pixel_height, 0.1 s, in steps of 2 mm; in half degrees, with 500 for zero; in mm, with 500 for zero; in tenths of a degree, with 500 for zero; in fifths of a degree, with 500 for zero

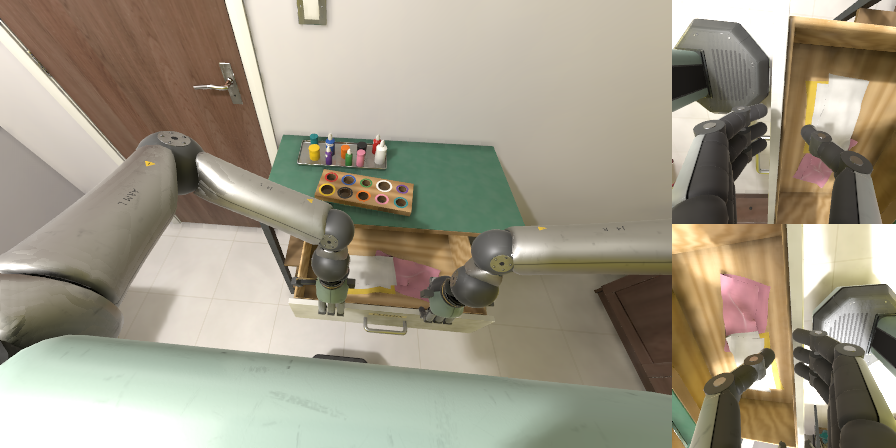R 252 672 204, 1 99 17, -9 17 -98, 21, tips 0 -20 145, 23 19 147, 0 18 147, -23 19 147. L -7 686 226, 1 100 3, 9 -3 100, 39, tips 0 29 145, 23 -27 147, 0 -27 147, -23 -27 147. Base. Head 5 56. Camera 1492, 0 83 56, 100 0 0

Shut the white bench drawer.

R430300410499500500499t500500500i500500500m500500500r500500500 L333294402500500500499t500500500i500500500m500500500r500500500 B503500500
